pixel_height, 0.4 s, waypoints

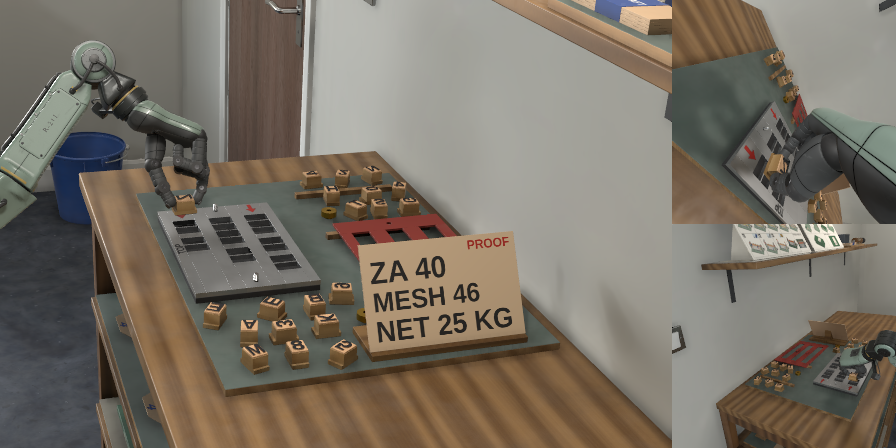R -217 738 1732, 19 87 -46, 95 -4 31, 14, tips 20 33 148, 21 77 150, 8 54 75, -13 52 68. Base. Camera 819, 2 41 91, 100 -5 0

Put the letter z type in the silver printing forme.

R184206061500500500486t501514496i502486496m500499500r500499500 B500500500
